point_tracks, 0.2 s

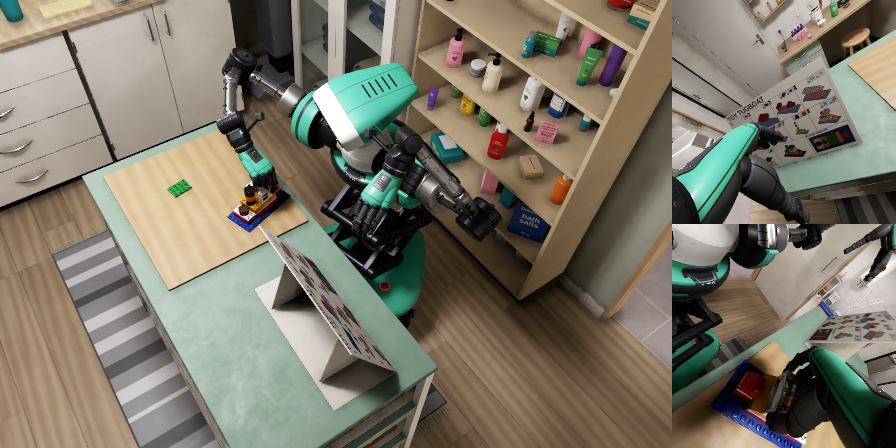R -224 -121 1797, -5 67 74, 78 48 -39, 39, tips 15 10 124, 16 83 125, 7 45 62, -10 43 56, -22 42 51. L 89 -22 1482, -2 64 77, 66 -57 49, 96, tips 15 12 123, 21 -106 124, 4 -106 125, -13 -107 122, -28 -104 102. Base. Camera 1412, 1 -63 -78
0: (260.8, 154.4, 1.708)
1: (255.7, 179.5, 1.808)
2: (269.6, 188.2, 1.785)
3: (0.015, 0.010, 0.124)
4: (0.016, 0.083, 0.125)
5: (0.007, 0.045, 0.062)
6: (-0.010, 0.043, 0.056)
7: (-0.022, 0.042, 0.051)
10: (373.2, 181.6, 1.389)
11: (384.0, 201.5, 1.510)
12: (355.5, 227.4, 1.453)
13: (0.015, 0.012, 0.123)
14: (0.021, -0.106, 0.124)
15: (0.004, -0.106, 0.125)
16: (-0.013, -0.107, 0.122)
17: (-0.028, -0.104, 0.102)
base: (0.000, 0.000, 0.000)

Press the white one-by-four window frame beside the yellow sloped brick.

0: (260.6, 158.2, 1.718)
1: (257.3, 183.9, 1.816)
2: (267.6, 190.4, 1.799)
3: (0.016, 0.034, 0.121)
4: (0.017, 0.061, 0.122)
6: (-0.010, 0.042, 0.056)
7: (-0.021, 0.041, 0.051)
10: (372.6, 182.2, 1.389)
11: (383.6, 202.0, 1.510)
12: (355.0, 227.9, 1.453)
